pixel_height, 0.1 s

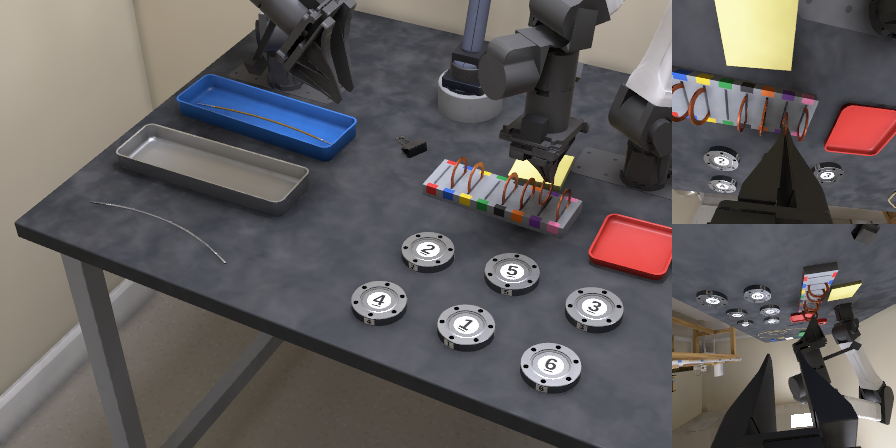R -36 778 1247, 70 58 -41, 48 4 88, 30. L 238 890 1192, -8 99 -15, 85 -1 -53, 1. Camera 957, -3 63 78, 100 5 0

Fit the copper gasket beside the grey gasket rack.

L549173067500498500499
